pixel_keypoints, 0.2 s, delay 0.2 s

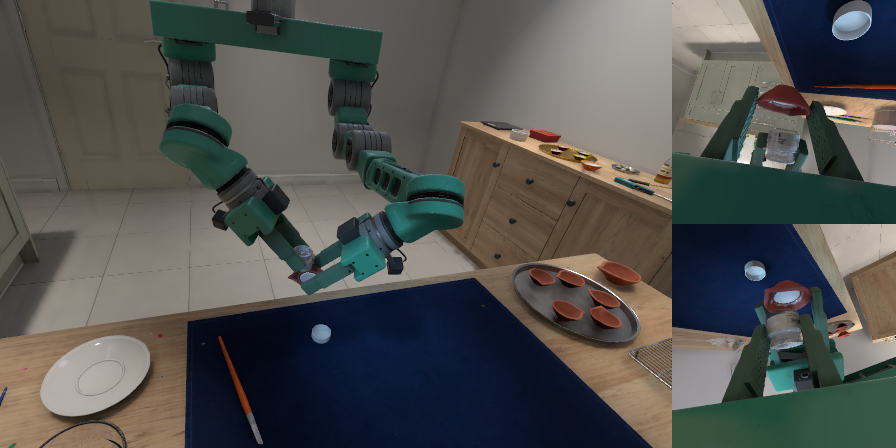R -54 60 562, 58 73 36, 8 -49 87, 34. L -46 91 589, -80 50 34, -7 48 -87, 55. Base. Camera 464, 12 -86 -49

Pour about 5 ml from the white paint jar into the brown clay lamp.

R419471500464566505469540495 L530527499469596503475559496 B500500500
